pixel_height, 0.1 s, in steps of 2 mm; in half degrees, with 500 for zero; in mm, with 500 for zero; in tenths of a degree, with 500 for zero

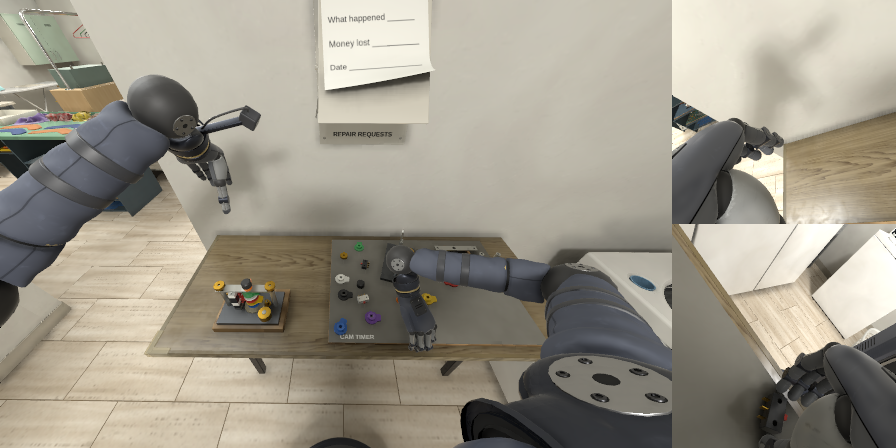R 219 625 279, 0 100 0, 41 0 -91, 43, tips 15 18 124, 21 76 125, 4 76 125, -13 76 122, -28 78 109. L -243 269 421, 0 100 0, 35 0 -94, 96, tips 15 12 123, 21 -106 124, 4 -106 125, -13 -107 122, -28 -104 102. Base. Camera 1511, 0 65 76, 100 0 0

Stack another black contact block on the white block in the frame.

R414330443500500500491t500505500i500496500m500495500r500495500l500496500 L225192621 B500500500
